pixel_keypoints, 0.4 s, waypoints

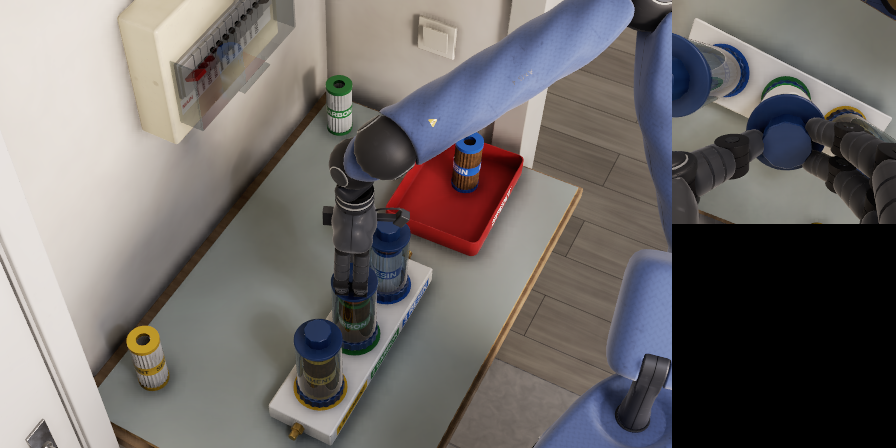R 30 77 1726, 1 63 78, -11 77 -62, 32, tips 0 -27 176, 15 27 178, -15 27 177. Camera 2472, -1 -63 -77

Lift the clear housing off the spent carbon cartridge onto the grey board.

R516501499509559494524579503t500526490i500481494m500481493
